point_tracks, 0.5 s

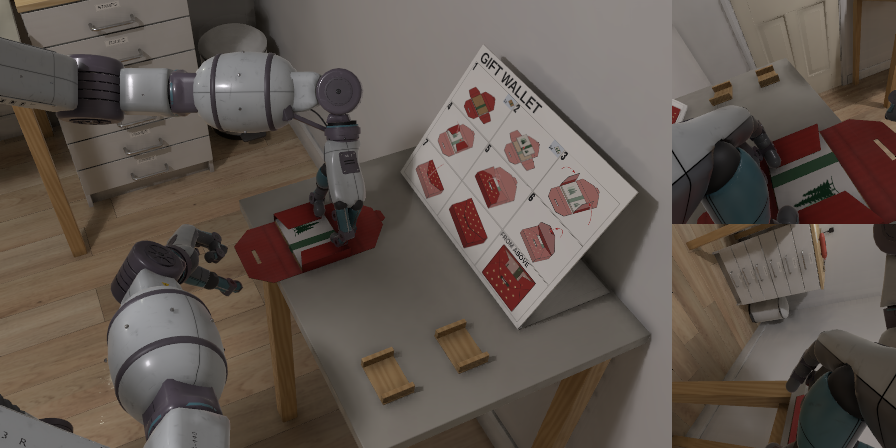R -196 77 1287, 62 30 72, -37 -70 61, 44, tips 21 14 150, 21 103 151, 9 54 93. L -16 6 1338, -25 72 65, -42 -68 59, 31, tips 23 -22 136, 24 -94 137, 8 -54 93. Camera 1820, 0 -68 -73
0: (173.1, 247.7, 1.201)
1: (230.6, 279.4, 1.268)
2: (220.8, 253.3, 1.307)
3: (0.021, 0.014, 0.150)
4: (0.021, 0.103, 0.151)
5: (0.009, 0.054, 0.093)
10: (342.4, 177.6, 1.260)
11: (320.6, 217.1, 1.354)
12: (332.0, 236.0, 1.323)
13: (0.023, -0.022, 0.136)
14: (0.024, -0.094, 0.137)
15: (0.008, -0.054, 0.093)

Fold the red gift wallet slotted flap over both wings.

0: (190.2, 254.5, 1.226)
1: (247.5, 282.4, 1.293)
2: (235.7, 257.8, 1.332)
3: (0.021, 0.014, 0.151)
4: (0.021, 0.103, 0.152)
10: (342.3, 179.1, 1.264)
11: (320.4, 218.5, 1.357)
12: (331.8, 237.5, 1.326)
13: (0.022, -0.022, 0.136)
14: (0.023, -0.094, 0.138)
